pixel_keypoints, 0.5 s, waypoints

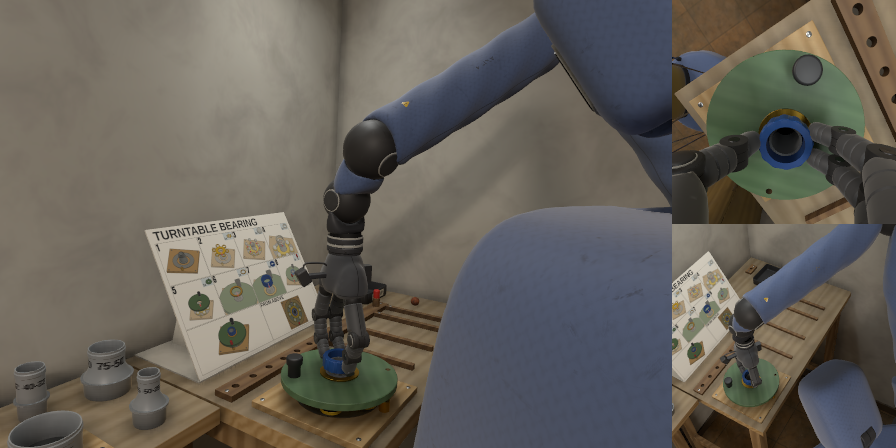R 7 221 765, -4 99 14, -40 -15 91, 48, tips 0 -36 176, 15 35 178, -15 36 178. Base. Camera 417, 4 -99 -15

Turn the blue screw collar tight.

R505590500498701508507682493t500527491i500478494m500478494 B500500500
